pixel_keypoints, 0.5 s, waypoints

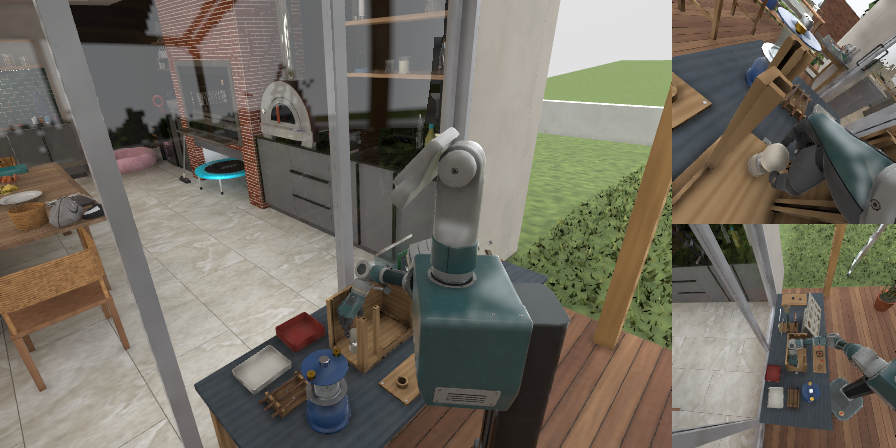R 60 386 1380, 3 91 41, -66 32 -68, 27, tips 14 17 124, 15 73 125, 6 45 70, -10 42 62, -21 40 56. Base. Camera 1803, -5 -90 -43

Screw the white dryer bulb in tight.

R515617500519654497513662502t479509500i520492500m500500499r500500499l499500499 B500500500
